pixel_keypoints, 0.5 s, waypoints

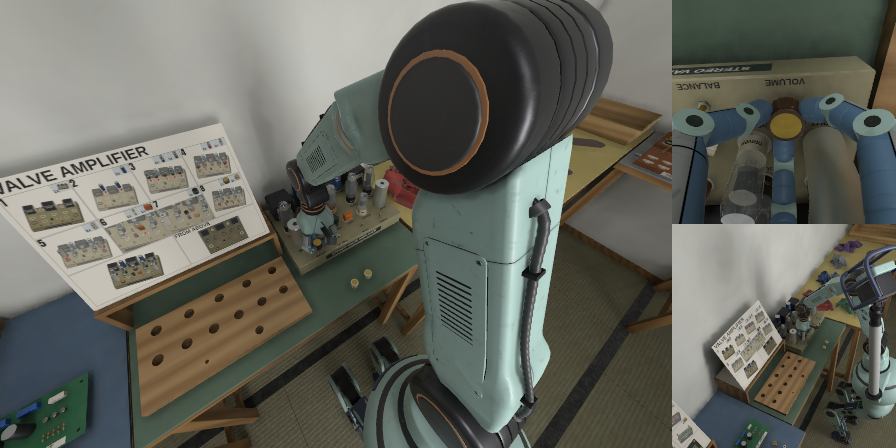R -54 54 658, 1 64 77, -100 1 0, 23, tips 0 -18 145, 18 11 145, -17 10 146. Base. Camera 629, 0 -64 -77

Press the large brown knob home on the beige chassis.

R478490518486530516477530515t500527483i465482473m536479471 B500500500
